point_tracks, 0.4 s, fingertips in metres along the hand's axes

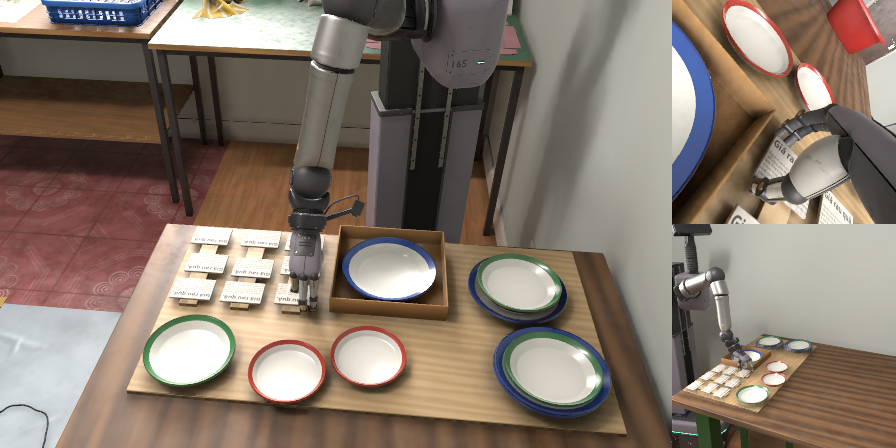R -43 122 1083, -1 78 63, -11 62 -78, 47, tips 12 9 105, 20 69 105, 5 69 105, -8 34 53. Base. Camera 796, 1 -78 -62
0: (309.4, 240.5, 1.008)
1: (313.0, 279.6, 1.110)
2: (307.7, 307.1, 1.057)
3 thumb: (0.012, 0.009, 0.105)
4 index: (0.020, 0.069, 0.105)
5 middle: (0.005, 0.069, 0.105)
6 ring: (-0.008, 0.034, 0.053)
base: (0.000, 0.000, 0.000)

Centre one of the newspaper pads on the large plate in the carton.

0: (311.8, 223.3, 0.988)
1: (315.4, 267.6, 1.084)
2: (311.3, 289.0, 1.043)
3 thumb: (0.013, 0.013, 0.105)
4 index: (0.020, 0.067, 0.105)
5 middle: (0.005, 0.067, 0.105)
